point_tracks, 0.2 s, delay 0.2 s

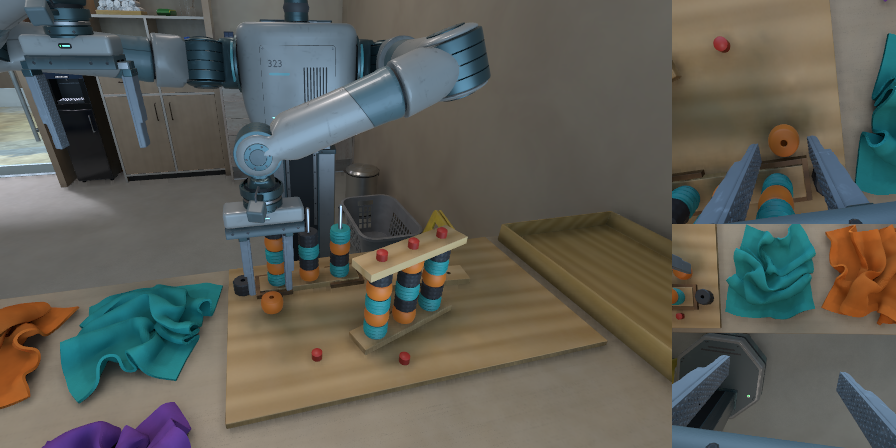R -416 -150 635, -1 87 49, -99 4 -10, 128. L -123 113 669, -2 88 48, -97 10 -22, 56. Base. Camera 495, 2 -87 -48
0: (79.3, 65.9, 0.576)
1: (145.3, 138.5, 0.642)
2: (57.3, 139.8, 0.627)
10: (264.4, 227.4, 0.611)
11: (248.8, 286.0, 0.660)
12: (289.7, 280.3, 0.677)
base: (0.000, 0.000, 0.000)

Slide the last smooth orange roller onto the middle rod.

0: (79.4, 65.9, 0.576)
1: (145.3, 138.6, 0.642)
2: (57.3, 139.7, 0.627)
10: (266.0, 243.7, 0.627)
11: (250.6, 299.7, 0.676)
12: (290.5, 293.9, 0.693)
